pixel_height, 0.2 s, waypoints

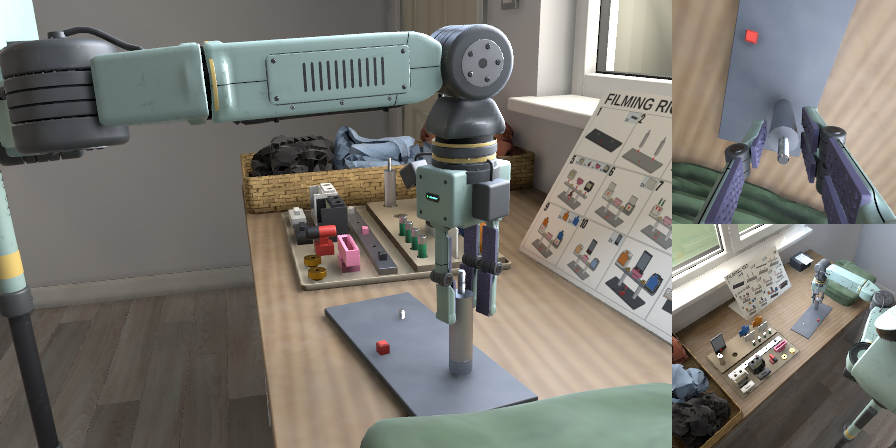R 121 278 617, 0 100 1, 82 0 58, 33. Base. Camera 376, -1 29 96, 100 5 0

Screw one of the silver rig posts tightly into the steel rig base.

R461299097500411499500 B500500500
